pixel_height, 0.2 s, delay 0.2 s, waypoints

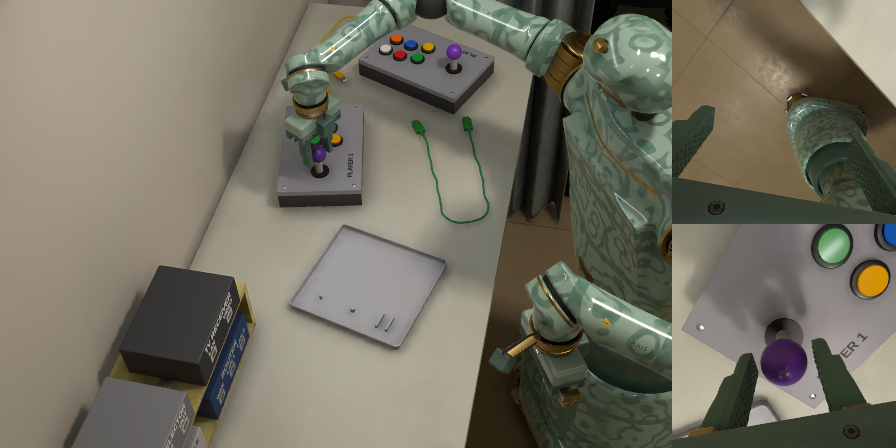R -144 1322 1354, 0 100 0, 68 0 74, 46. L 206 1158 690, 0 100 0, -26 0 97, 110. Base. Camera 1426, -6 75 66, 100 8 0

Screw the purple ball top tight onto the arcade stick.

R316152105500529500477 L545385269 B500500500
